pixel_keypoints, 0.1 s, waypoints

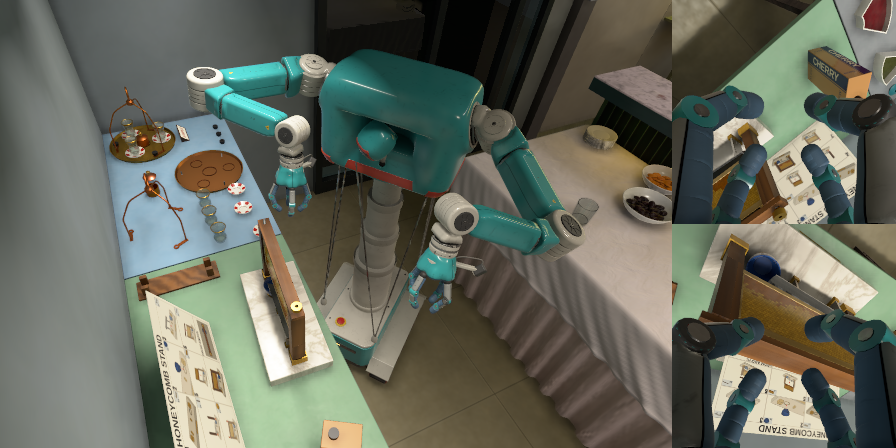R -125 -45 1177, -9 85 52, 18 53 -83, 40, tips 0 -26 123, 27 0 123, 0 27 123, -27 0 123. L 194 169 955, -21 89 41, 58 45 -68, 40, tips 0 27 123, 27 0 123, 0 -26 123, -26 0 123. Base. Camera 1160, 4 -70 -71

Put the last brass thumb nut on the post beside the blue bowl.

R454414497452468496454482502t500500499i500500499m500501499r500500500 L604544499598627497576601502t500500500i500500500m500500500r500500500 B503503457
